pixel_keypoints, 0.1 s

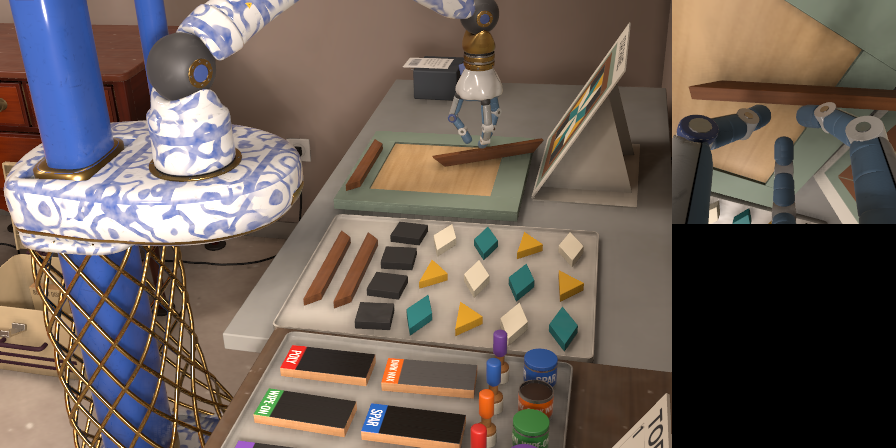R 288 -174 1832, 7 88 46, 94 9 -31, 26, tips 0 -21 146, 18 10 146, -18 10 146. Base. Camera 1594, -7 -88 -46

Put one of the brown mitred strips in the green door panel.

R641285500628369501654371500t500495500i504502500m495503500 B500500500
